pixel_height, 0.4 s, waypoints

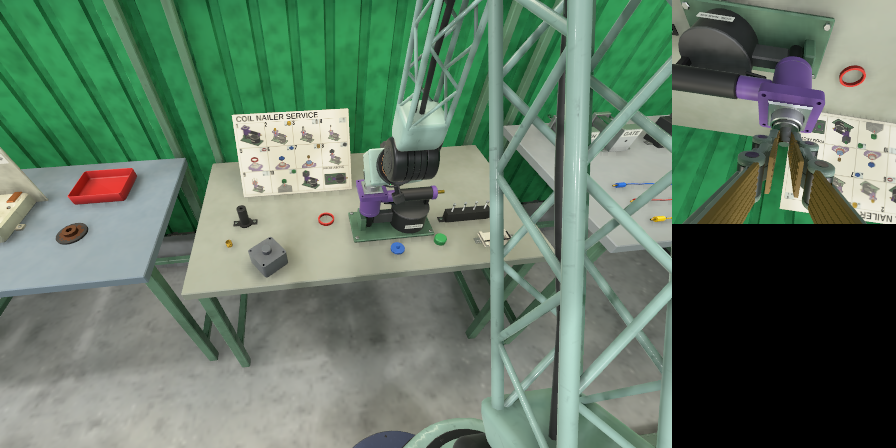R 114 580 735, -8 69 72, -99 1 -12, 15. Camera 815, 0 73 68, 100 0 0

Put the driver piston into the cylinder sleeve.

R373175233500500500493
